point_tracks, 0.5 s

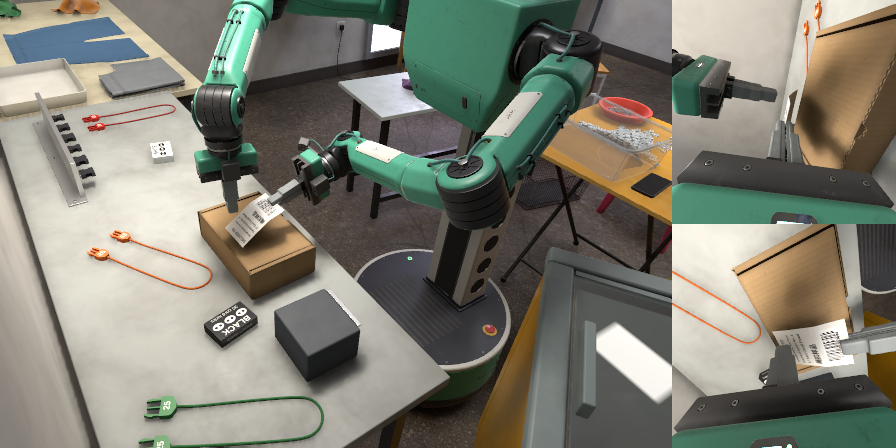R -211 -37 988, 0 84 54, 92 -21 34, 0. L -128 -47 1020, -78 55 -31, 18 66 73, 0. Base. Camera 744, 5 -79 -62
0: (224.2, 150.2, 0.923)
1: (226.3, 205.7, 0.984)
2: (236.0, 203.7, 0.991)
10: (319.2, 171.0, 1.057)
11: (275.3, 203.7, 1.027)
12: (272.7, 197.1, 1.013)
base: (0.000, 0.000, 0.000)

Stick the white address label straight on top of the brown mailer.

0: (224.3, 150.2, 0.923)
1: (226.4, 205.7, 0.984)
2: (236.2, 203.8, 0.991)
10: (315.4, 168.0, 1.064)
11: (271.7, 200.4, 1.035)
12: (269.0, 193.7, 1.020)
